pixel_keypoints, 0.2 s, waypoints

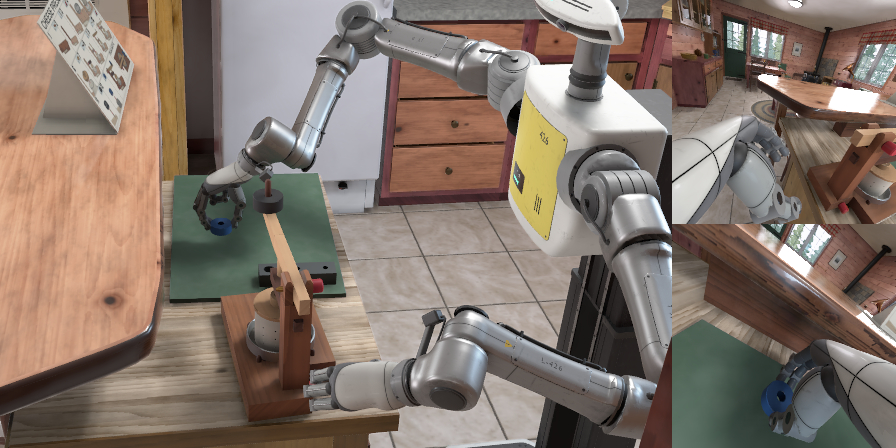R -255 -4 2086, -5 86 52, -100 -5 -2, 39, tips 14 23 134, 27 79 136, 7 78 135, -11 44 63. L 11 241 1427, -20 23 95, 98 -6 21, 58, tips 13 -14 134, 25 -88 135, 7 -88 135, -12 -89 131. Base. Camera 1163, 5 -85 -52

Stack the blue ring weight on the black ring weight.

R393404479403478479383476479t503532490i497482495m500486496r500501498 L523725500533731500480738500t500500500i500500500m500500500r500500500 B500500500
